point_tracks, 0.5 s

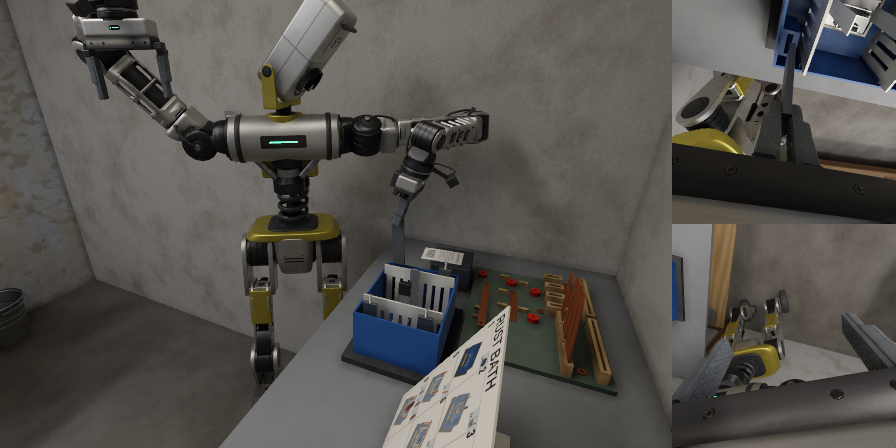R -383 -251 696, 2 92 39, -100 4 -4, 110. L 153 -11 897, -24 86 44, -44 31 -84, 7. Base. Camera 601, -2 -92 -39
0: (118.3, 19.3, 0.648)
1: (168.8, 90.3, 0.698)
2: (99.2, 91.8, 0.693)
10: (413.8, 173.2, 0.843)
11: (395.6, 220.0, 0.885)
12: (398.9, 216.7, 0.908)
base: (0.000, 0.000, 0.000)

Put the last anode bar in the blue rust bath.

0: (118.2, 19.4, 0.649)
1: (168.7, 90.3, 0.698)
2: (99.1, 91.9, 0.693)
10: (413.2, 181.9, 0.851)
11: (396.1, 227.5, 0.896)
12: (398.5, 224.8, 0.913)
